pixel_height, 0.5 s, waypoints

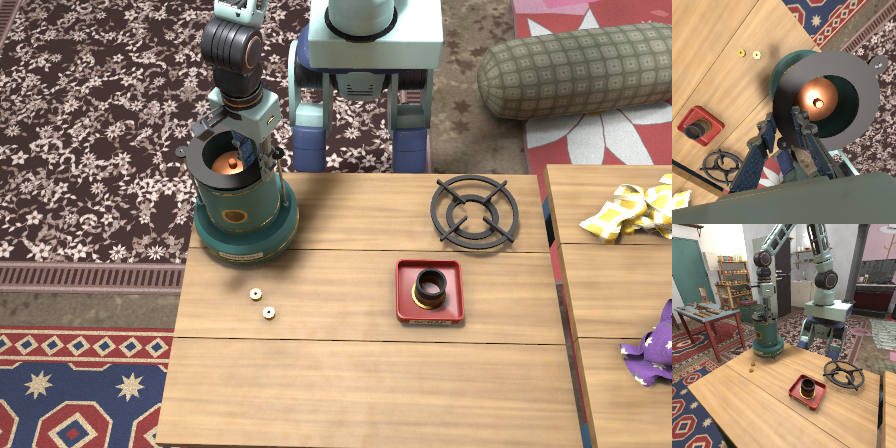R -162 880 654, -1 100 1, -85 -1 53, 28. Base. Camera 1134, -2 86 52, 100 3 0

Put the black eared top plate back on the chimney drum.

R257165251500500501473 B500500500
